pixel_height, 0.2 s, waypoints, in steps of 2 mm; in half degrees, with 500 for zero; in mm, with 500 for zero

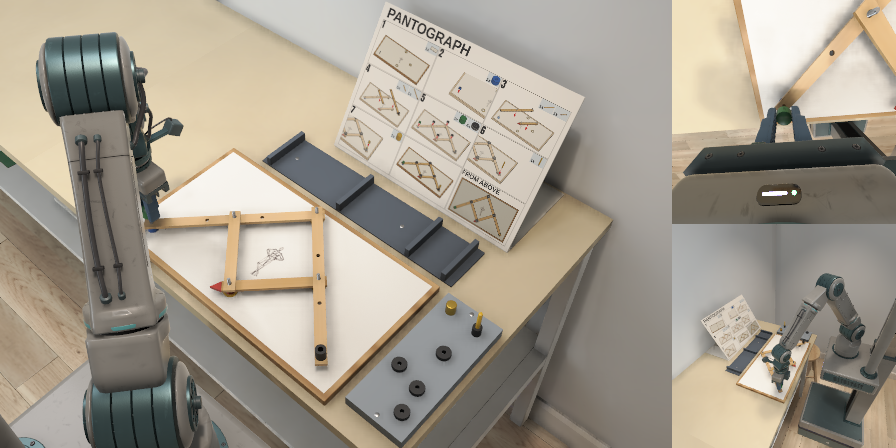R -351 986 893, 0 100 0, 74 0 -68, 21. Camera 1853, -1 76 65, 100 2 0

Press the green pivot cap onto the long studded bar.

R148211431500500500489
